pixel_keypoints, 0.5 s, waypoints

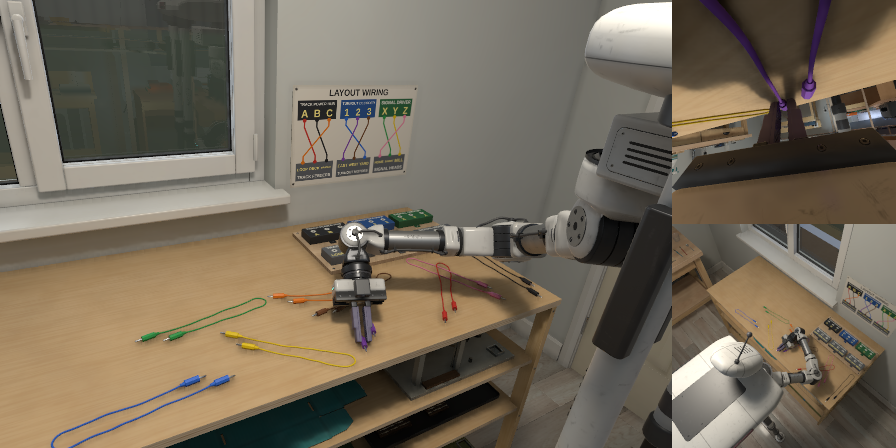R 57 237 943, 8 90 -42, 98 0 18, 11. Base. Camera 616, 7 -91 -41

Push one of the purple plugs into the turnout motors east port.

R525545472525628477535628475 B500500500
